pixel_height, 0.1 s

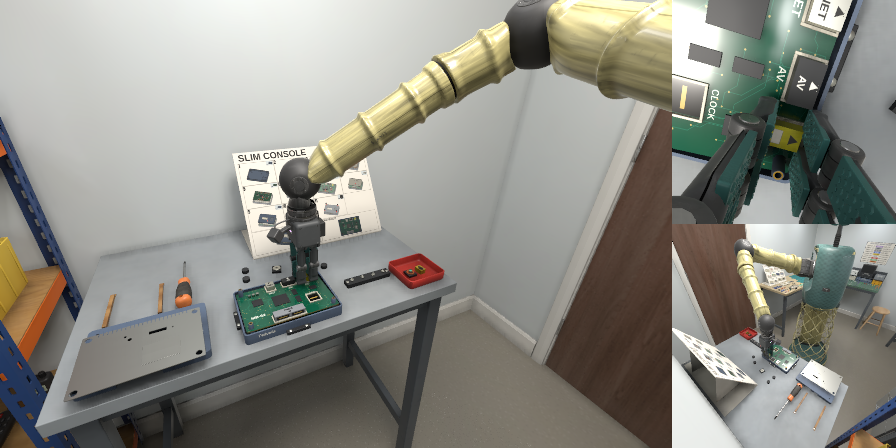R -71 429 609, 0 100 0, -43 0 90, 21. Base. Camera 472, 0 44 90, 100 -1 0

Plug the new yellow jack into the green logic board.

R304275031500500500479 B500500500
